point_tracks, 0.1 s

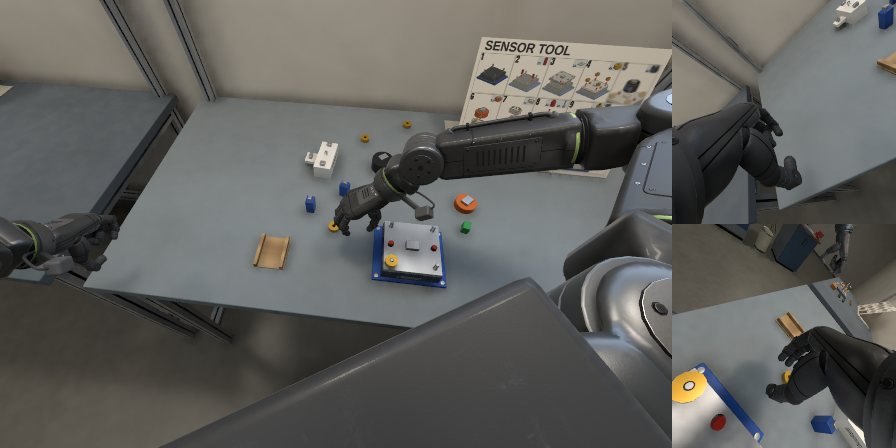R 47 10 591, 1 54 84, -99 11 -6, 35, tips 13 16 104, 18 63 105, 4 64 105, -11 64 102, -23 66 92. L -407 46 507, 0 54 84, -1 84 -54, 20, tips 14 -17 90, 14 -62 92, 5 -36 62, -9 -34 55, -18 -32 50. Base. Head -23 57. Camera 584, 0 -54 -84
0: (361.3, 191.5, 0.490)
1: (370.3, 226.5, 0.592)
2: (344.4, 229.3, 0.589)
3: (0.013, 0.016, 0.104)
4: (0.018, 0.063, 0.105)
5: (0.004, 0.064, 0.105)
6: (-0.011, 0.064, 0.102)
7: (-0.023, 0.066, 0.092)
10: (53.8, 210.2, 0.406)
11: (104.7, 258.6, 0.496)
12: (114.5, 239.0, 0.518)
13: (0.014, -0.017, 0.090)
14: (0.014, -0.062, 0.092)
15: (0.005, -0.036, 0.062)
16: (-0.009, -0.034, 0.055)
17: (-0.018, -0.032, 0.050)
base: (0.000, 0.000, 0.000)
head: (-0.399, 0.998)

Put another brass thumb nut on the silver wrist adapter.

0: (336.4, 181.3, 0.524)
1: (348.4, 214.8, 0.628)
2: (324.1, 219.0, 0.622)
3: (0.013, 0.015, 0.104)
10: (53.6, 210.4, 0.406)
11: (104.5, 258.9, 0.496)
12: (114.5, 239.0, 0.518)
13: (0.014, -0.016, 0.091)
14: (0.015, -0.062, 0.091)
17: (-0.017, -0.032, 0.049)
